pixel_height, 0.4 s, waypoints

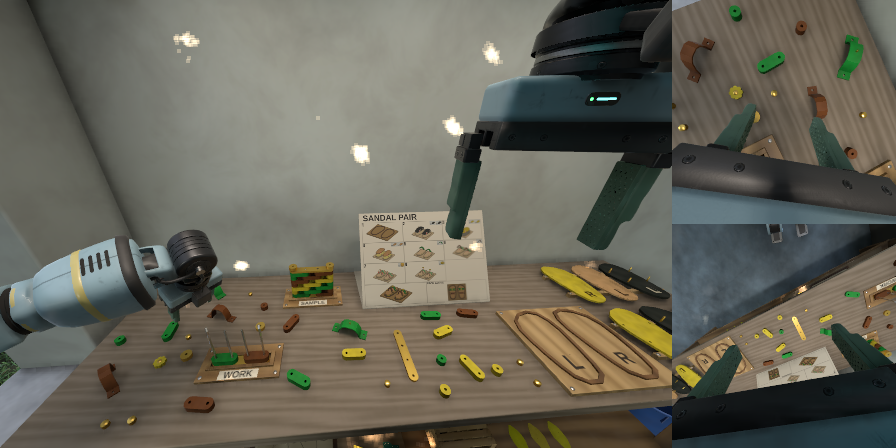R 178 95 191, 0 100 0, -99 0 16, 110. L -353 419 412, -39 89 24, 55 1 84, 66. Base. Camera 547, 0 43 90, 100 0 0

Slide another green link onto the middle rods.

R522228451 L179305107498432494500 B500500500
